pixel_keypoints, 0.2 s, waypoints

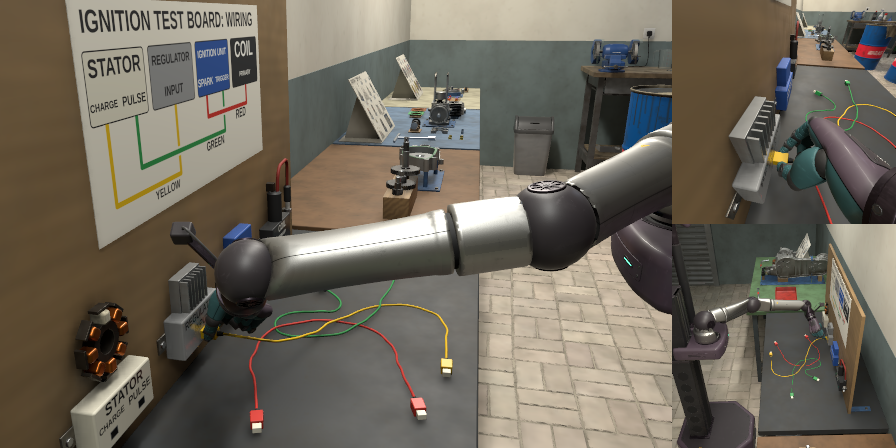R -187 157 906, -54 71 46, 34 -32 89, 0, tips 11 39 122, 15 63 126, 6 45 63, -11 43 56, -22 42 51. Base. Camera 515, 0 -95 -32

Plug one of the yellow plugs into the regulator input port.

R415575507373659503378652499t508528486i507464482m500500500r501500500l500500500 B500500500
